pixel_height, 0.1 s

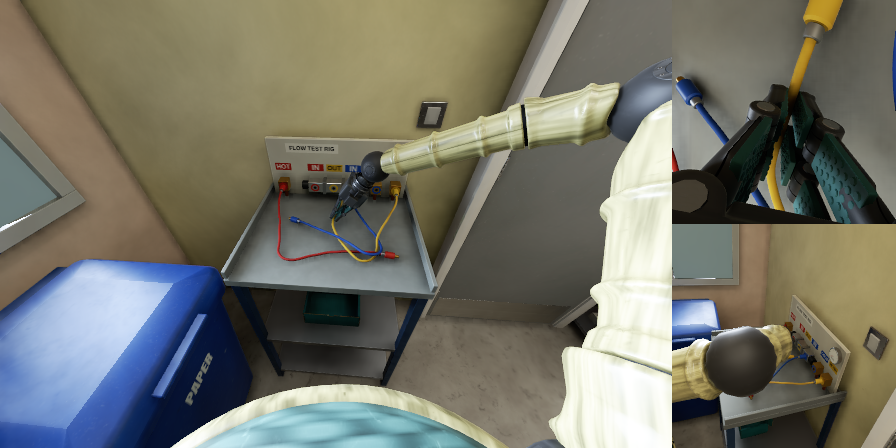R 2 488 636, -48 86 18, 84 51 -19, 7. Base. Head -4 40. Camera 534, 0 65 76, 100 0 0

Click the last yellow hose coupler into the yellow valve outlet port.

R336214037501515509499 B500500500 E501500
